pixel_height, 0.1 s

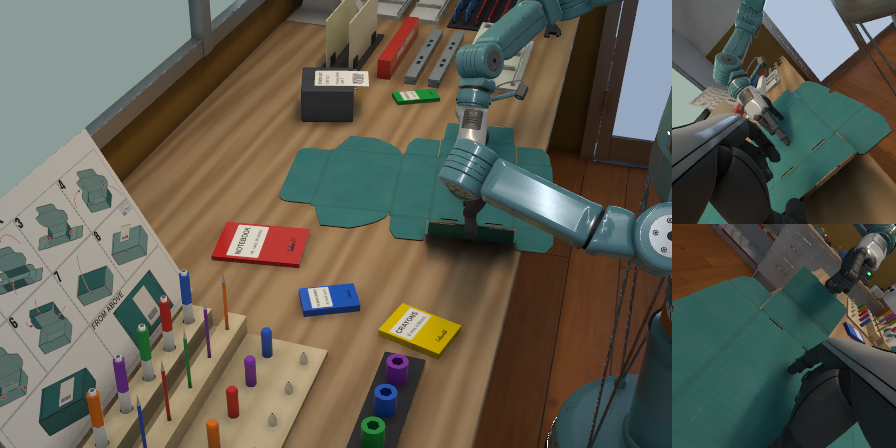R 259 867 1468, 0 100 0, -26 0 -97, 74, tips 15 -14 122, 15 107 123, 6 43 75. L 230 803 1243, 3 98 20, -16 20 -97, 30, tips 16 -16 107, 16 -78 108, 6 -44 74. Base. Camera 879, 0 55 84, 100 -1 0

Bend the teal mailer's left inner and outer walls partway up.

R469186000499500500485t498507502i499498501m501500501 L474192102500500500498t500499500i500500500m500500500 B500500500
